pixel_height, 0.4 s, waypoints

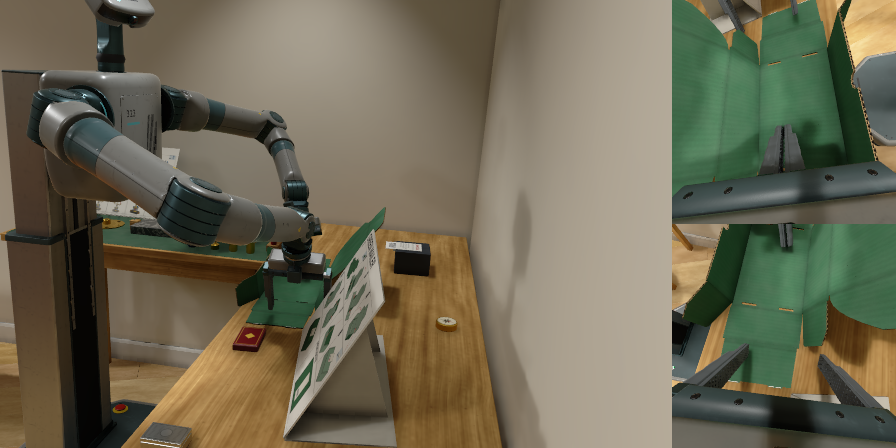R -61 576 1326, 3 92 39, 99 1 -11, 128. L -59 591 1594, 17 85 -49, -98 21 3, 4. Base. Camera 610, 1 26 97, 100 -6 0

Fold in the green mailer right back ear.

R299306032500500499500 L303276013501501501504 B500500500
